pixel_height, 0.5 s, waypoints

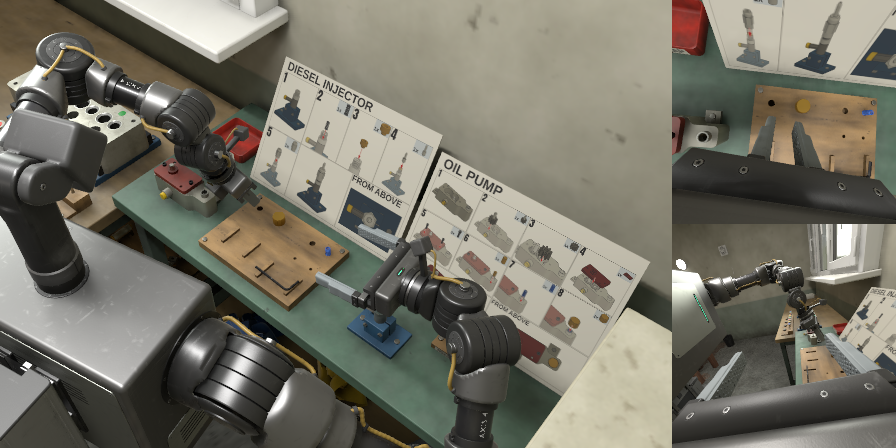R 6 896 747, -82 7 57, 57 -2 82, 110. L -195 1084 1068, 32 90 30, 68 0 -74, 24. Camera 1191, -1 74 67, 100 1 0

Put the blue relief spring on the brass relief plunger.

R344254295 L319228093500531499500
